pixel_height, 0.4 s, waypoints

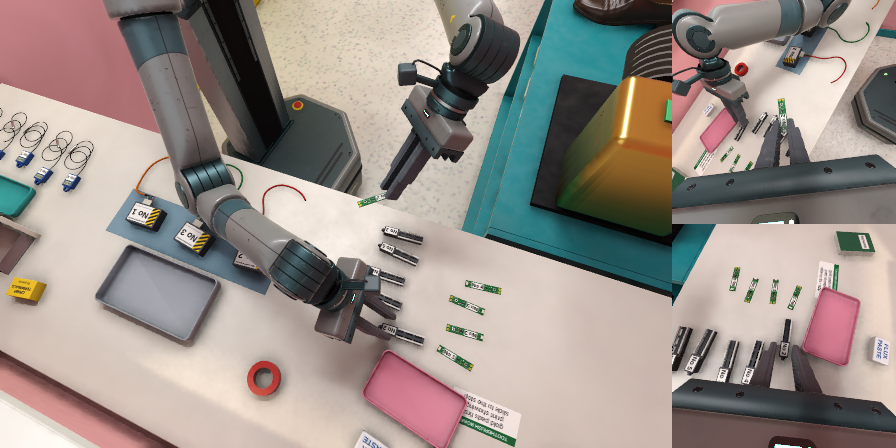R 24 747 118, 48 86 -17, -32 -1 -95, 28. L 42 606 333, -46 82 -34, -29 23 93, 13. Camera 787, -8 91 40, 100 9 0

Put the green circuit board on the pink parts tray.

R367280111491475499500 L390187182500500500487
